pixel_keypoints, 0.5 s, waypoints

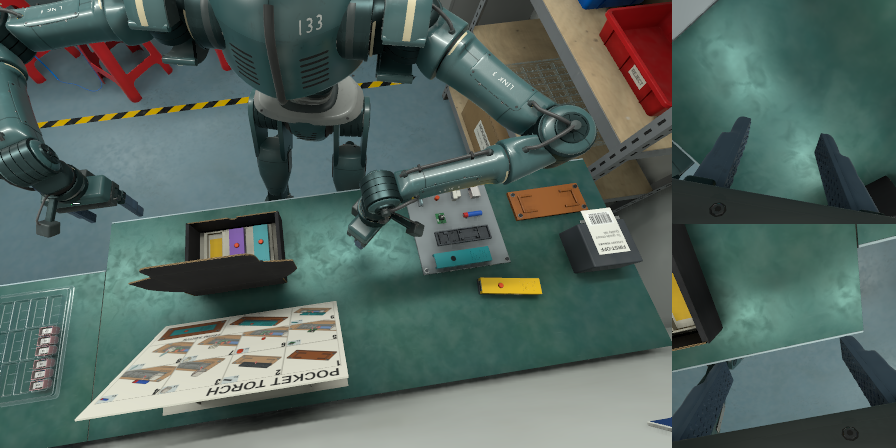R -488 -23 704, 1 36 93, -99 14 -4, 93. L 76 23 737, 0 37 93, -65 71 -28, 56. Base. Camera 819, -1 -35 -94

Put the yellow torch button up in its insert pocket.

R237446500 L633525462610575464616528472
